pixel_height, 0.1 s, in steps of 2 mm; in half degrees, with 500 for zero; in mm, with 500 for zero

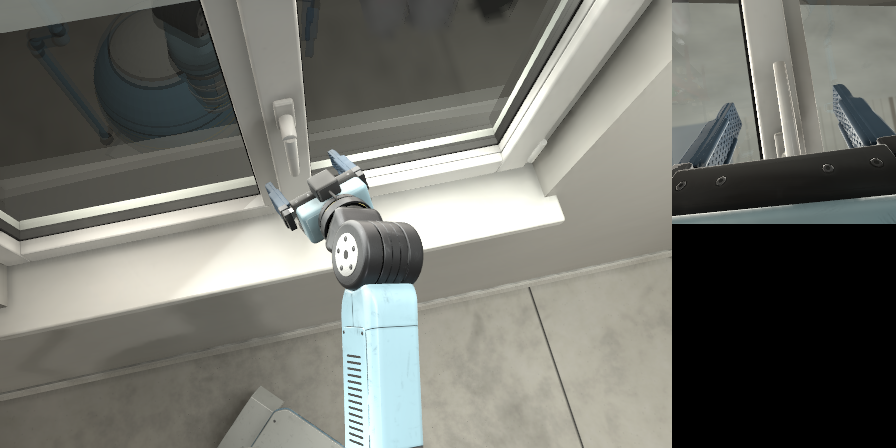R -41 761 343, -41 58 70, -86 0 -50, 94. Camera 2221, 0 94 34, 100 0 0

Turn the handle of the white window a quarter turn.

R298168722500500500460
